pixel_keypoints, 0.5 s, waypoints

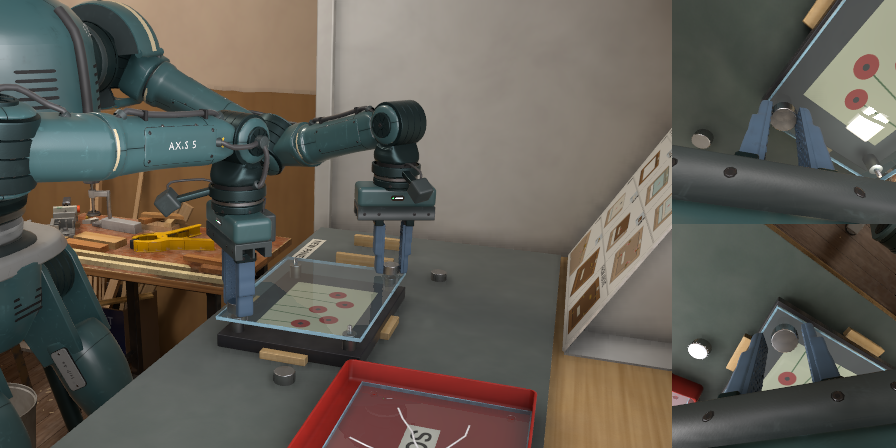R -125 97 934, -3 96 29, -46 -27 85, 36. L 81 59 1083, -3 96 28, -99 0 -10, 24. Base. Camera 431, 2 -96 -28

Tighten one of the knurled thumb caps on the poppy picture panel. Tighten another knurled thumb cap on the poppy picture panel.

R401476500404616516400607485 L558440500547557502560558498 B500500500
